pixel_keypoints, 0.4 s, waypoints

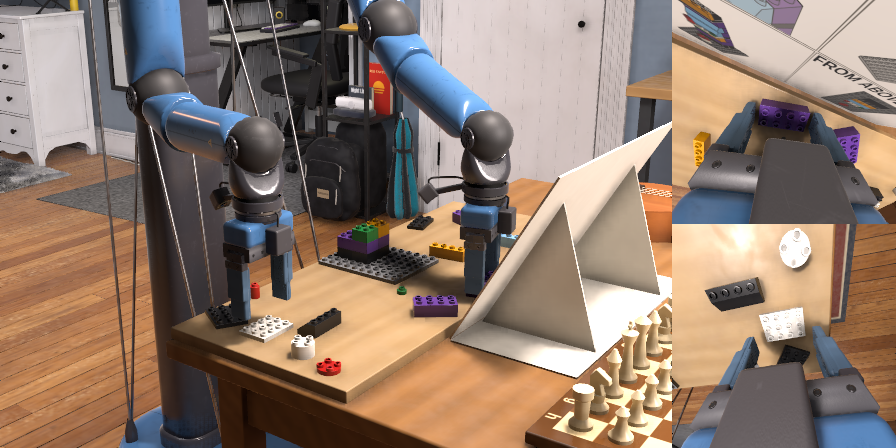R -105 106 1281, 1 95 31, -60 26 -76, 76. L 227 82 1415, 2 95 31, -41 29 -87, 76. Base. Camera 561, -1 -95 -31

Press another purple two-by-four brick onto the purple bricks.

R422490500 L647471502635597501652566501 B500500500
